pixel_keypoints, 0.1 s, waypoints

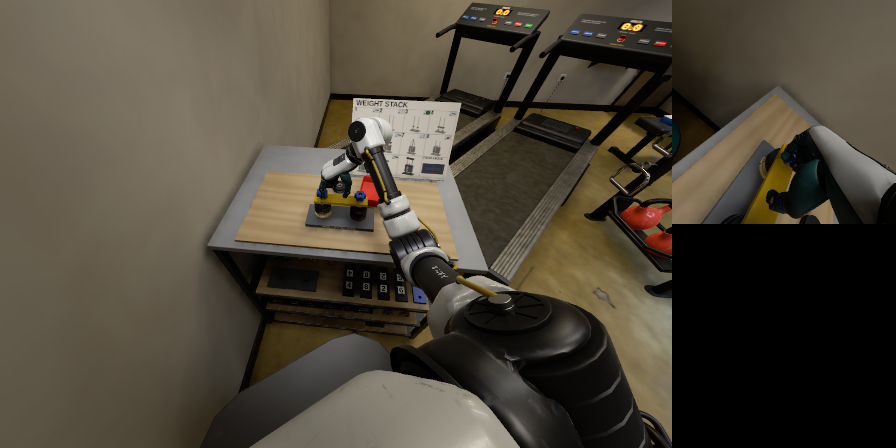R -4 -93 711, 0 64 77, -100 0 0, 30, tips 15 15 124, 16 76 125, 7 44 74, -10 40 66, -21 39 59. Base. Head -28 49. Camera 1506, 0 -64 -76

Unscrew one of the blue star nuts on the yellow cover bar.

R500401521506449517493449519t500500500i499495499m500500500r500500499l500500500 B500500501 E505499
